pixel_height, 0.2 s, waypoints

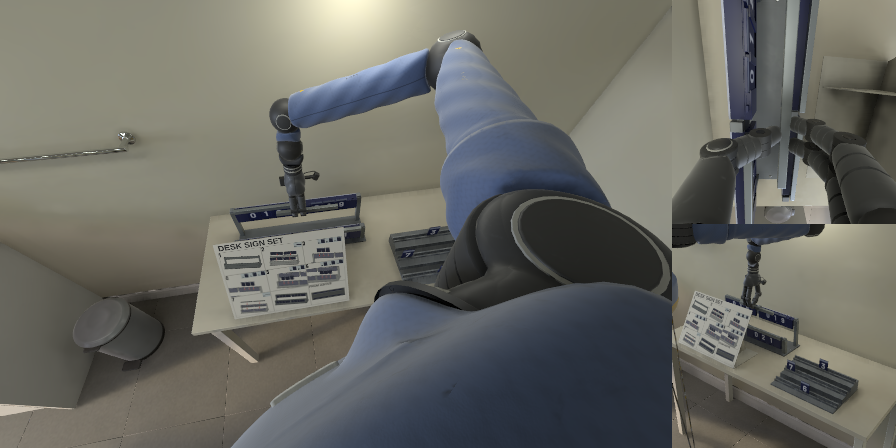R -142 741 648, -1 100 -6, 17 -5 -98, 6, tips 0 -14 176, 15 15 178, -15 15 178. Base. Head -41 52. Camera 953, 0 79 61, 100 0 0

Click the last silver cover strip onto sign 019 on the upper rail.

R310201214500500499494t500532481i500473487m500475488 B500500500 E501500
